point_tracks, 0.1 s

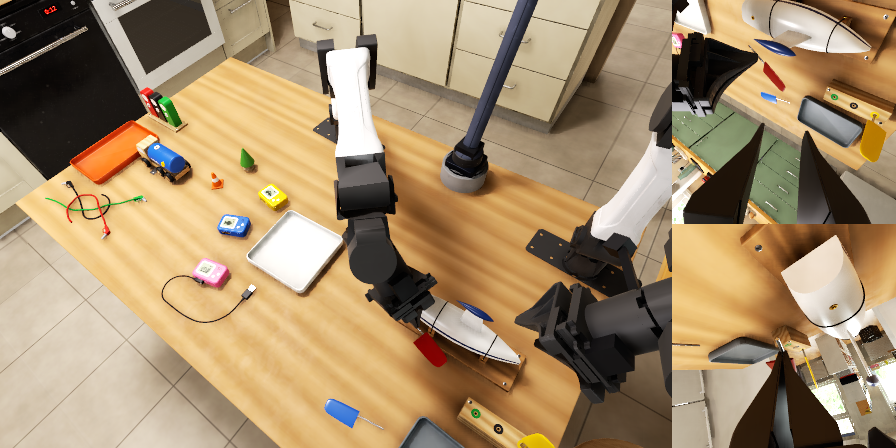R 124 156 650, 53 82 22, 82 -56 13, 1. L 247 132 506, -54 47 70, 65 76 -1, 35. Camera 711, -8 -59 -80
0: (374.4, 260.6, 0.623)
1: (407.1, 324.2, 0.648)
2: (417.6, 316.3, 0.651)
10: (633.4, 295.4, 0.423)
11: (546.6, 345.1, 0.506)
12: (517.9, 311.6, 0.506)

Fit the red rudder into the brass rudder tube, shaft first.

0: (365.0, 242.6, 0.622)
1: (404.0, 307.9, 0.632)
2: (414.0, 300.2, 0.634)
10: (623.1, 303.1, 0.421)
11: (529.5, 335.9, 0.515)
12: (505.1, 305.0, 0.506)
